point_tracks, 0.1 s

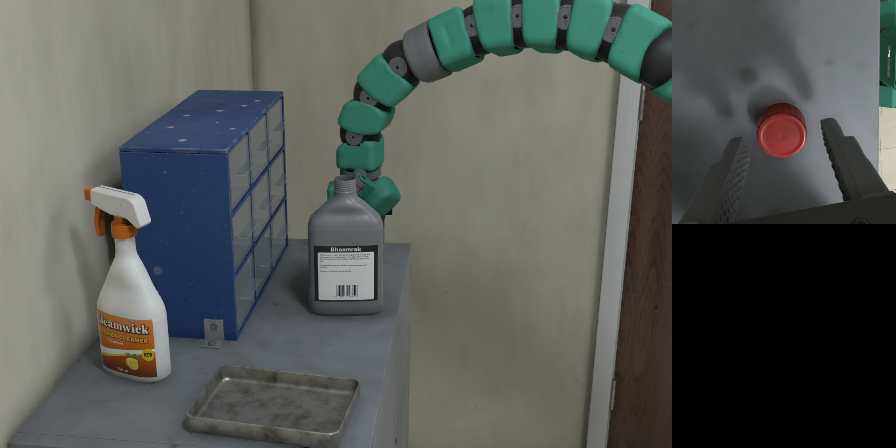R 43 45 1657, 1 94 34, 100 1 -7, 54. Camera 1547, -1 -94 -34
0: (359.4, 183.8, 1.617)
1: (338.6, 248.4, 1.660)
2: (380.5, 249.1, 1.655)

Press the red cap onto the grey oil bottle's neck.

0: (358.5, 194.8, 1.622)
1: (338.2, 259.0, 1.665)
2: (379.1, 259.6, 1.660)
